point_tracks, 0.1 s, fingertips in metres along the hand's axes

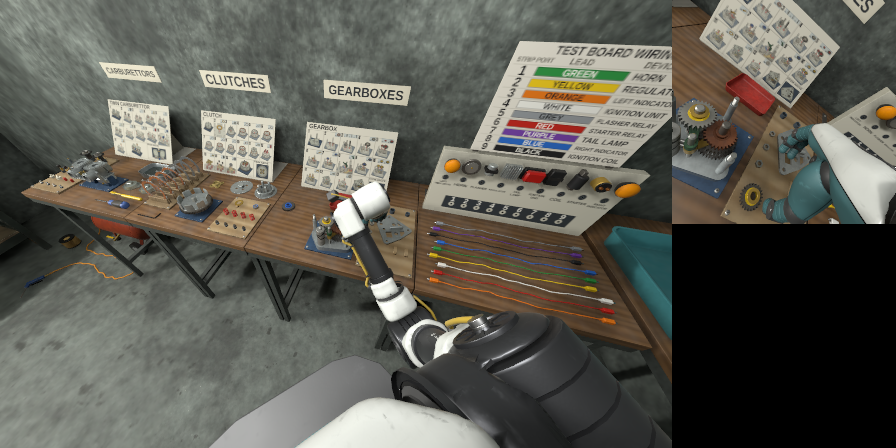R 100 6 726, 0 69 72, 31 -69 66, 62, tips 15 8 124, 24 85 125, 6 85 125, -10 40 65, -22 39 59. Base. Head -29 46. Camera 688, 0 -69 -72
0: (370.0, 196.1, 0.640)
1: (363.0, 234.0, 0.699)
2: (368.6, 216.4, 0.753)
3 thumb: (0.015, 0.008, 0.124)
4 index: (0.024, 0.085, 0.125)
5 middle: (0.006, 0.085, 0.125)
6 ring: (-0.010, 0.040, 0.065)
7 little: (-0.022, 0.039, 0.059)
base: (0.000, 0.000, 0.000)
head: (-0.499, 0.801)

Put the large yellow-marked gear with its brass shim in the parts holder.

0: (361.5, 192.7, 0.650)
1: (357.4, 230.8, 0.708)
2: (359.2, 212.9, 0.765)
4 index: (0.024, 0.086, 0.125)
7 little: (-0.021, 0.039, 0.059)
